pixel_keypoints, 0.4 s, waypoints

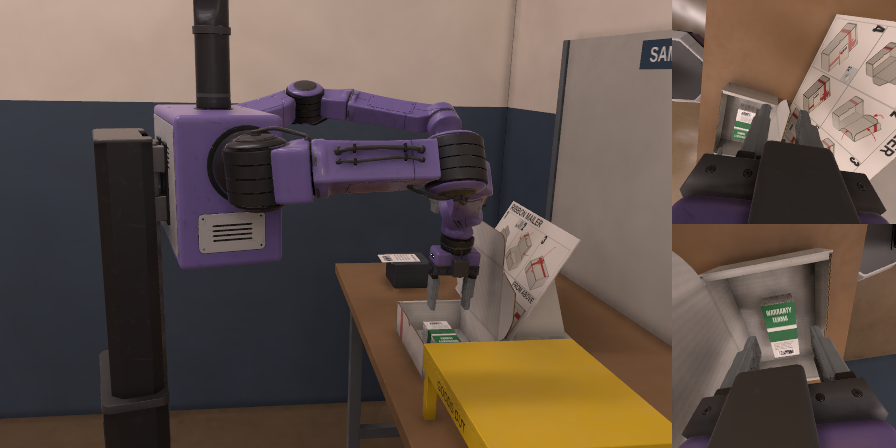R 240 167 1318, -6 94 33, -99 -1 -16, 64. L 266 -43 1527, 7 95 31, 95 -15 26, 34. Base. Camera 603, 2 -97 -24

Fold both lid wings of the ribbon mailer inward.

R645503404645582421617582422 L626433487633506478612507483
